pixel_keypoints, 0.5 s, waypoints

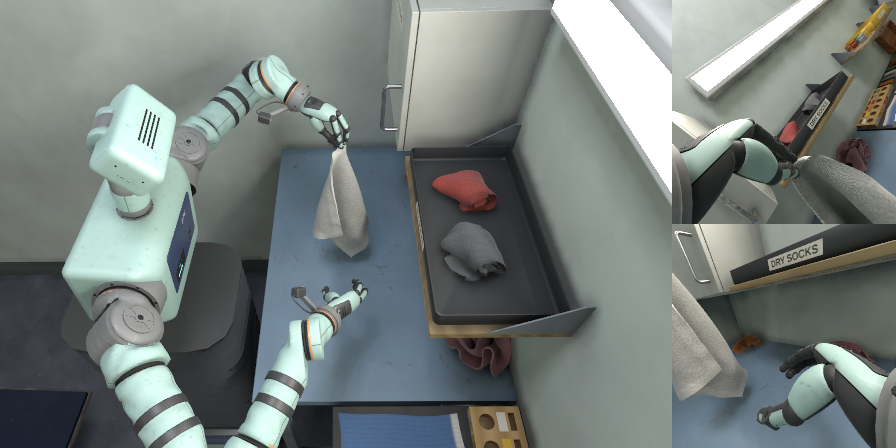R 11 142 1011, -16 -26 95, 98 -18 11, 53, tips 13 7 105, 18 72 105, 4 72 105. L 7 -178 987, 44 72 54, -78 0 63, 0, tips 12 -31 105, 18 -44 106, 3 -42 106. Base. Camera 1072, -2 -63 -77

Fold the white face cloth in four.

R514627500487597500520588500t500500500i500500500m500500500 L477307500t506461476i497526485m501513492 B500500500
